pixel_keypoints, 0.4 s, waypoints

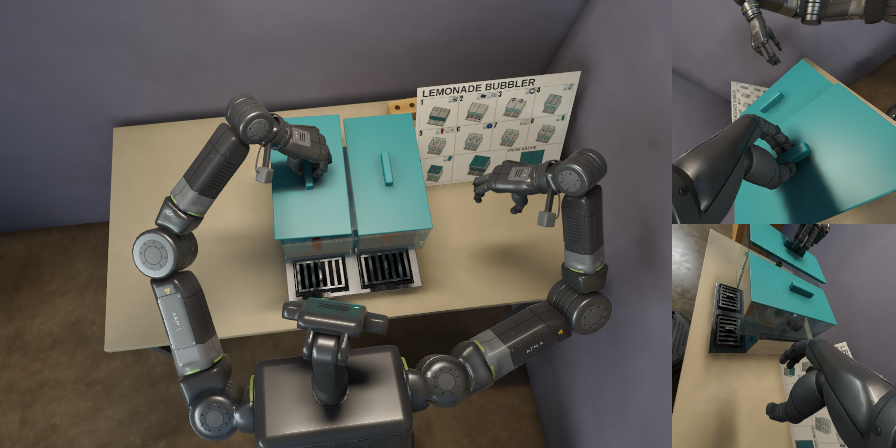R 353 -47 1138, 6 39 92, -88 -41 23, 62, tips 15 8 125, 24 85 126, 7 85 125, -10 40 66, -22 39 59. L -58 -115 1115, -4 34 94, -99 9 -8, 13, tips 15 -32 124, 24 -60 125, 6 -60 124, -10 -43 56, -22 -42 51. Base. Camera 1343, 1 -36 -93

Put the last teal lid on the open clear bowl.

R673428500679479499640455501t500500500i500500500m500500500l500500500 L473381508467421507477421507t502483494i498509497m500507497r500501500l500500500
